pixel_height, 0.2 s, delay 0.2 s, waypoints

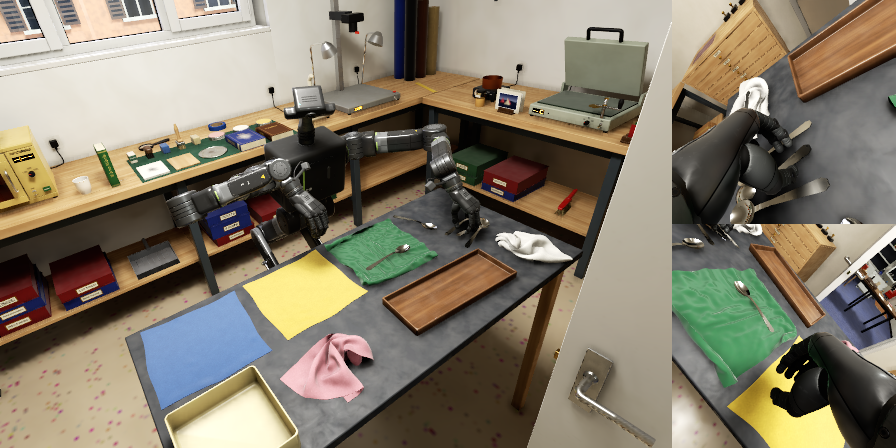R -117 707 1073, 0 100 0, 83 0 -56, 21, tips 15 29 124, 21 64 125, 4 65 125, -12 65 121, -28 66 110. L 378 788 1149, 0 100 0, -70 0 72, 26, tips 15 -26 124, 23 -67 125, 6 -67 125, -10 -41 66, -21 -39 60. Base. Camera 823, -4 54 84, 100 8 0

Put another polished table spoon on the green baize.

R316228116500500500501t500500500i500500500m500500500r500500500l500500500 L461230019500500500499t500500500i501501500m500500500r500500499l500500500 B501500500
